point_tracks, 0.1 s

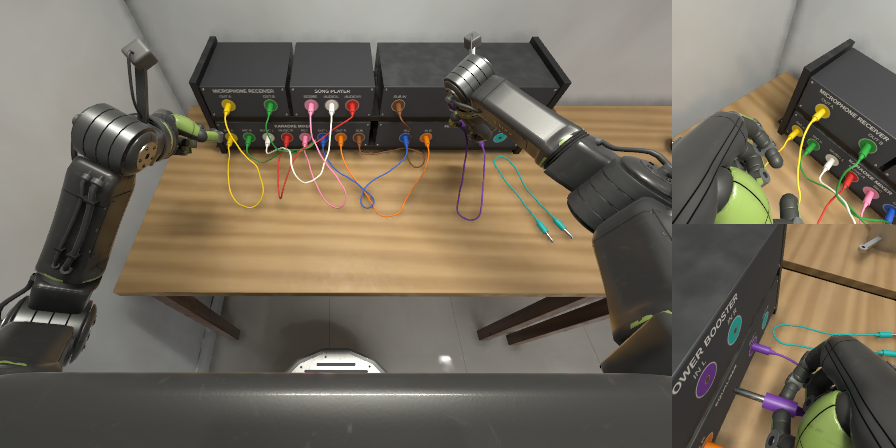R 311 -237 708, -14 9 99, 99 12 13, 1, tips 18 34 107, 19 55 108, 7 45 62, -10 44 55, -22 42 50. L -237 -176 544, 52 -12 84, 81 39 -45, 15, tips 17 -26 107, 17 -68 108, 6 -44 74, -10 -40 66, -21 -39 59. Base. Head 0 58. Camera 639, 0 -52 -85
0: (493.2, 103.4, 0.590)
1: (456.2, 126.9, 0.707)
2: (464.2, 128.2, 0.709)
3: (0.018, 0.034, 0.107)
4: (0.019, 0.055, 0.108)
5: (0.007, 0.045, 0.062)
6: (-0.010, 0.044, 0.055)
7: (-0.022, 0.042, 0.050)
10: (142.1, 119.1, 0.443)
11: (216.5, 133.5, 0.536)
12: (205.4, 129.0, 0.552)
13: (0.017, -0.026, 0.107)
14: (0.017, -0.068, 0.108)
15: (0.006, -0.044, 0.074)
16: (-0.010, -0.040, 0.066)
17: (-0.021, -0.039, 0.059)
base: (0.000, 0.000, 0.000)
head: (0.002, 1.017)

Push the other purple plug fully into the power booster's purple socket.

0: (491.1, 96.8, 0.596)
1: (455.2, 121.7, 0.713)
2: (462.7, 123.0, 0.716)
3: (0.020, 0.053, 0.096)
4: (0.024, 0.034, 0.092)
5: (0.007, 0.045, 0.063)
7: (-0.021, 0.042, 0.051)
10: (142.0, 119.1, 0.443)
11: (216.4, 133.5, 0.536)
12: (205.2, 129.0, 0.552)
13: (0.017, -0.025, 0.107)
